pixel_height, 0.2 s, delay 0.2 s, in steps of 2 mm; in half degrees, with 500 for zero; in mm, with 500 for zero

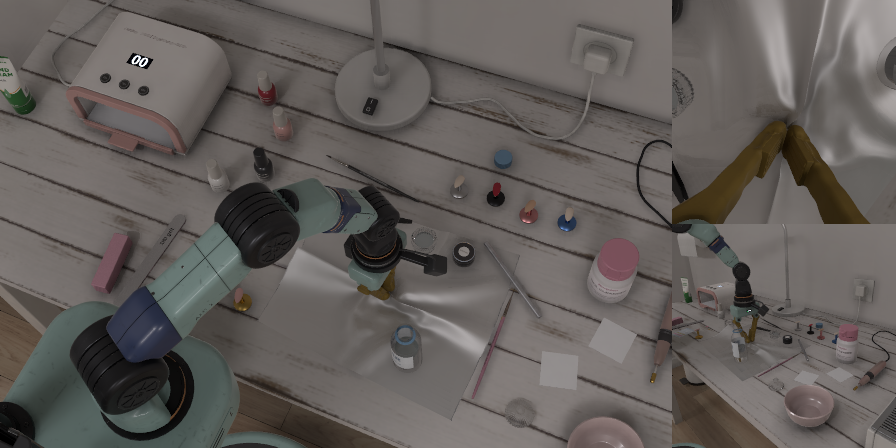R -57 1222 540, 0 100 0, -52 0 -85, 0. Camera 1995, -9 88 47, 99 10 0

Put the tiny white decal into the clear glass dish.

R381288382
